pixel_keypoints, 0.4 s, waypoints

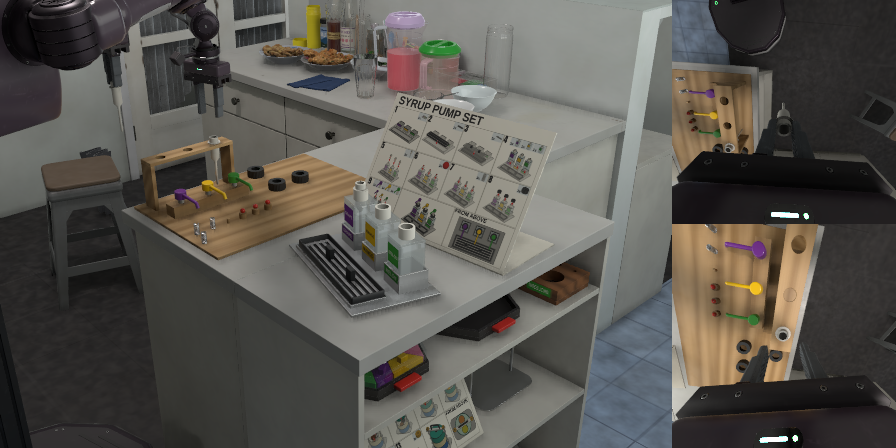R -304 -276 1920, 2 90 43, -83 -23 51, 44. L -531 -345 1898, 2 90 43, -65 -32 69, 21. Base. Camera 783, -1 -90 -43

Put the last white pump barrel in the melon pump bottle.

R373297514387371514368365514 L272209500277283496281286504 B500500500
